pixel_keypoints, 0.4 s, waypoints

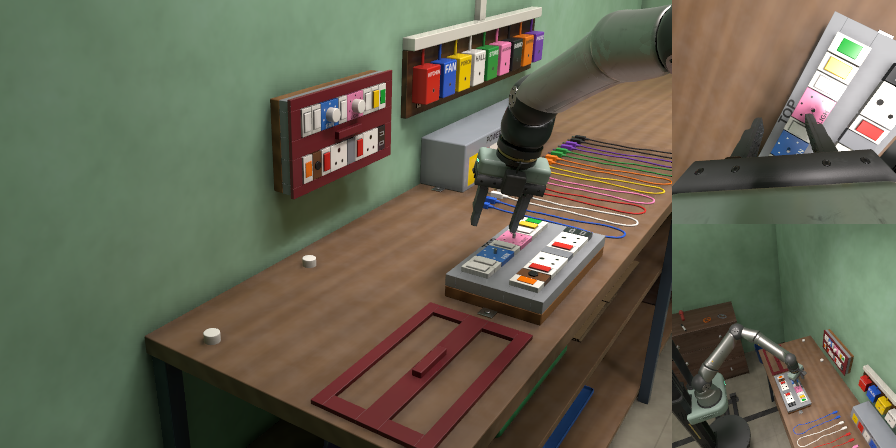R 266 -5 1191, -15 81 57, 98 18 0, 55. Base. Camera 546, -1 -92 -39

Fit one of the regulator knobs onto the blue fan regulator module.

R604428490558506489596503514 B500500500
